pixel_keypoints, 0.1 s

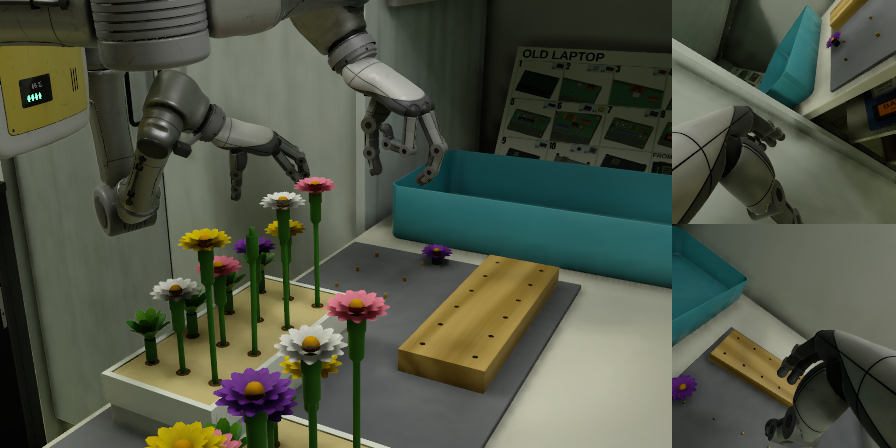R 86 -74 995, 1 94 34, 85 17 -50, 54, tips 13 16 134, 25 86 136, 7 86 135, -11 43 71. L -119 -62 1327, 19 75 63, -97 22 3, 104, tips 9 10 133, 25 -112 135, 6 -113 135, -11 -113 131. Base. Camera 459, -1 -94 -34

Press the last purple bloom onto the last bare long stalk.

R581302550556426547604435549t500500500i500499500m500500500r500500500 L415363500 B500500500
